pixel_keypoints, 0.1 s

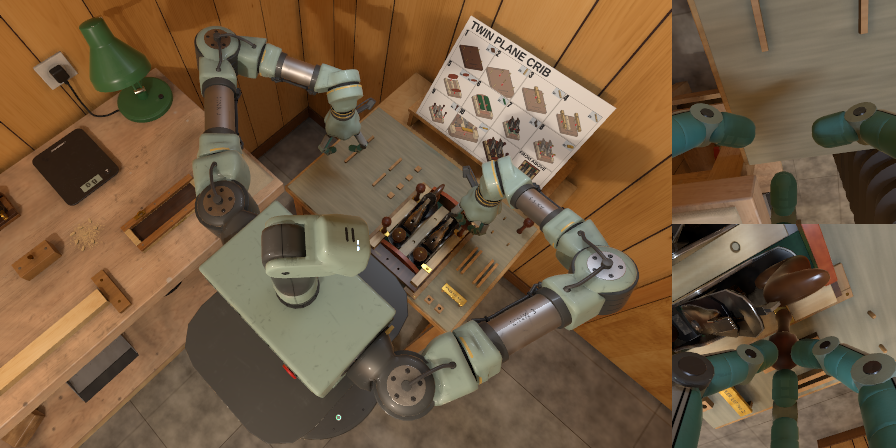R 345 -5 1110, 0 39 92, 98 19 -8, 12, tips 0 -13 146, 12 7 147, -12 8 147. L 17 -215 1178, 0 39 92, 91 38 -16, 40, tips 0 28 133, 24 -14 132, -24 -14 133. Base. Camera 1153, 0 -39 -92

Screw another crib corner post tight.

R645467504626492505634500502t500499500i500500500m501498500 L506343500514387501496378500t500500500i500500500m501501500 B500500500
